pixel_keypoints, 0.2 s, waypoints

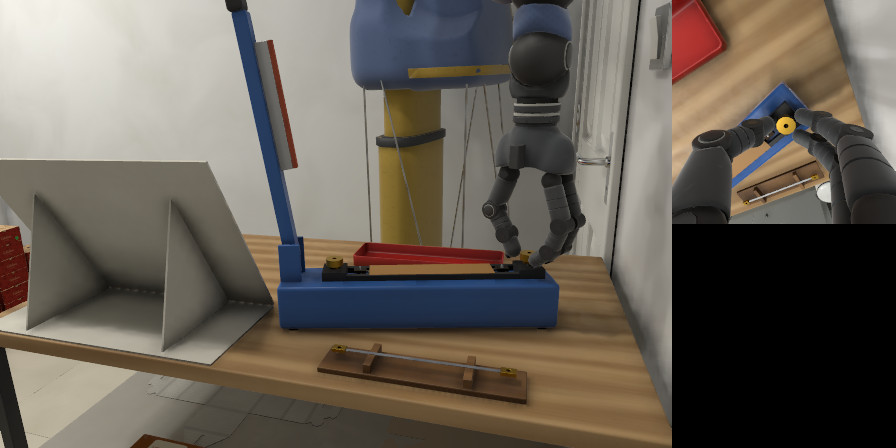R 278 34 754, 4 96 27, 63 18 -75, 25, tips 0 -24 177, 15 23 178, -15 23 178. Base. Camera 356, -4 -96 -27

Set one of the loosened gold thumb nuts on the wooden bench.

R696411500682529500699539502t500504500i500495500m500496500 B500500500
